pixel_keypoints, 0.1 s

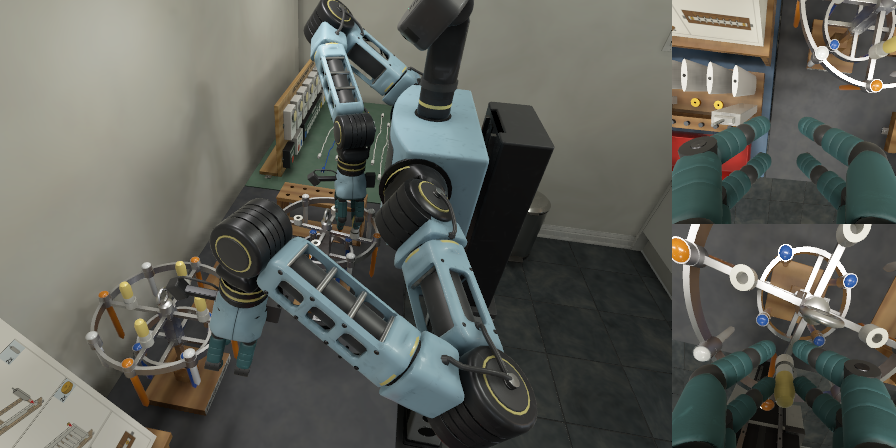R 27 -8 941, -4 79 61, -10 -61 79, 13, tips 19 -15 131, 19 15 131, -19 15 131, -19 -15 131. L -143 180 577, -24 75 62, 7 -62 78, 23, tips 18 19 131, 19 -19 131, -19 -19 131, -19 20 131. Base. Camera 854, 4 -79 -61

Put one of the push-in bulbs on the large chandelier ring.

R514426500511502497510485503t500494500i500506500m500499498r500501498 L407607500402668503394711497t500500500i500500500m500500500r500500500 B500500500
